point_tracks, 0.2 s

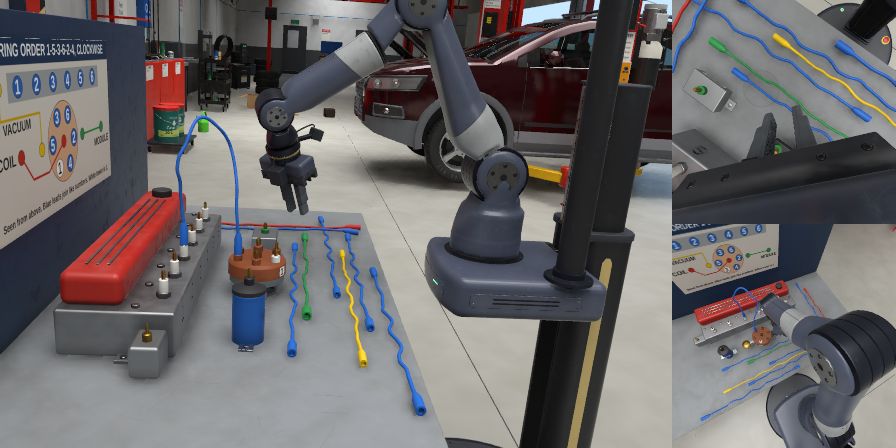R -82 -37 1317, 17 82 54, 81 20 -55, 23. Base. Camera 1293, 6 -96 -27
0: (284.5, 156.2, 1.252)
1: (288.4, 204.0, 1.329)
2: (304.3, 207.7, 1.305)
base: (0.000, 0.000, 0.000)

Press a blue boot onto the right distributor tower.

0: (284.7, 167.7, 1.268)
1: (288.0, 209.3, 1.357)
2: (305.5, 212.4, 1.340)
